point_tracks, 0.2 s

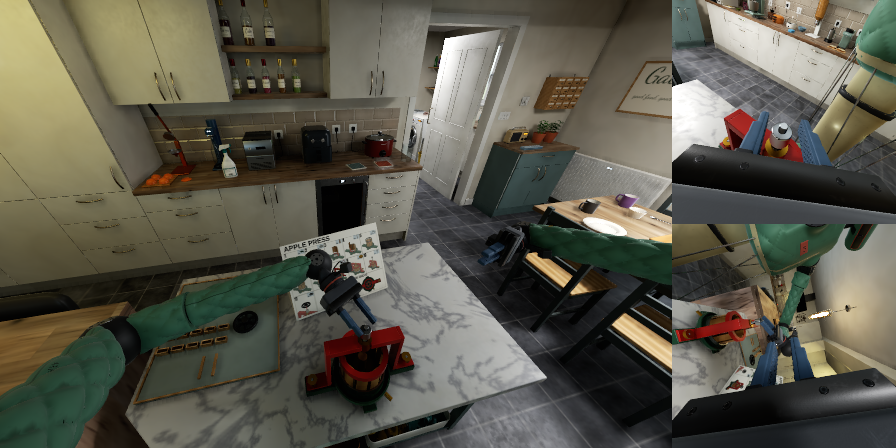R 422 95 651, -87 28 -41, 0 -83 -56, 20. L 75 260 593, 63 68 -37, -74 38 -55, 42. Base. Camera 824, 0 -83 -56
0: (508.1, 243.1, 0.701)
1: (481.8, 261.6, 0.663)
2: (486.9, 251.2, 0.640)
10: (335.1, 287.3, 0.638)
11: (355.9, 331.8, 0.576)
12: (372.2, 316.8, 0.610)
base: (0.000, 0.000, 0.000)

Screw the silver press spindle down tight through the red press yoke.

0: (508.0, 243.1, 0.701)
1: (481.7, 261.6, 0.663)
2: (486.8, 251.1, 0.640)
10: (335.1, 286.0, 0.634)
11: (355.6, 331.0, 0.575)
12: (371.9, 316.0, 0.609)
